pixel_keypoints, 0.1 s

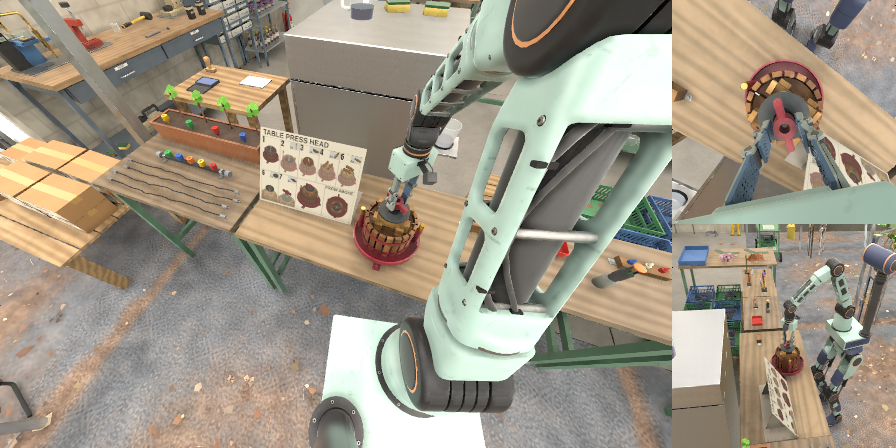R 188 -71 676, 0 57 82, -87 40 -28, 39. Base. Camera 1541, 0 -57 -82

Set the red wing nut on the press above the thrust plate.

R570418501572455508548473493 B500500500
